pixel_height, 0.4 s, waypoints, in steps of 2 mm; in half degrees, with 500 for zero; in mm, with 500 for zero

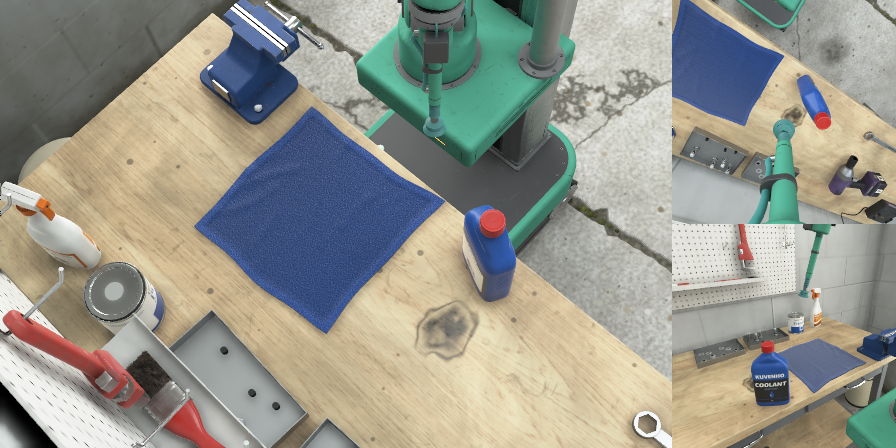R 25 1162 634, -2 96 -26, 100 1 -4, 40. Camera 2413, -9 92 39, 99 10 0

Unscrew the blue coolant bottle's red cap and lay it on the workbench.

R446141620494562480500
